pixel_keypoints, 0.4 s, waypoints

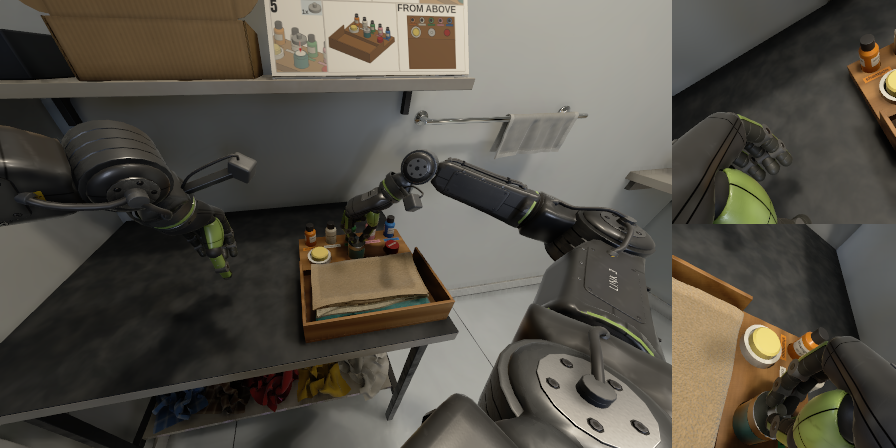R 57 34 569, -3 79 62, -99 -12 10, 4, tips 15 39 124, 24 57 125, 6 58 125, -10 43 56, -22 41 51. L -192 66 397, 14 86 49, 31 43 -84, 46, tips 15 -16 124, 21 -77 125, 4 -78 125, -13 -78 122, -28 -80 109. Base. Head -33 35. Camera 444, 0 -81 -58

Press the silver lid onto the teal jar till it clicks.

R526463509525523508519522507t501517493i498491496m500491496r500499500l501500501 L362462498390570504393540493t500500500i500499499m500500500r500500500l500501500 B500500500 E501500
